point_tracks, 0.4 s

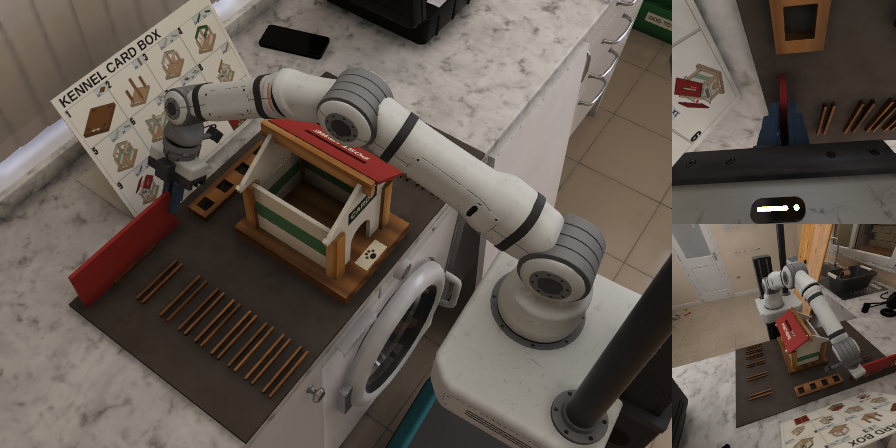R -331 -38 1431, -26 81 53, 81 48 -34, 8. Base. Camera 1213, 0 -59 -81
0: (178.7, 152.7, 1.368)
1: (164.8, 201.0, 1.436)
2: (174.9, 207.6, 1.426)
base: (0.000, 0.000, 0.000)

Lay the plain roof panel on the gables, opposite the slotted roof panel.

0: (177.4, 148.3, 1.358)
1: (164.9, 198.0, 1.424)
2: (172.2, 202.8, 1.418)
base: (0.000, 0.000, 0.001)
